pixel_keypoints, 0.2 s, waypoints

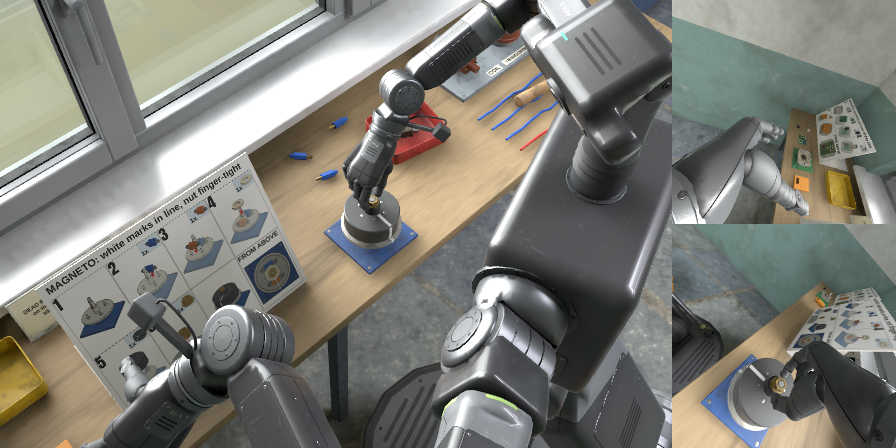R 70 -50 1400, 1 57 82, -60 66 -45, 14, tips 15 27 124, 15 67 125, 7 44 68, -10 42 59, -22 41 54. L -262 212 806, -65 8 76, 38 -83 41, 96, tips 15 12 123, 21 -106 124, 4 -106 125, -13 -107 122, -28 -104 102. Base. Camera 1237, -2 -58 -81

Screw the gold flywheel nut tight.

R538401500538449502533473497t500499500i500500500m500500505r500499503l501499503 L315802500 B500500500
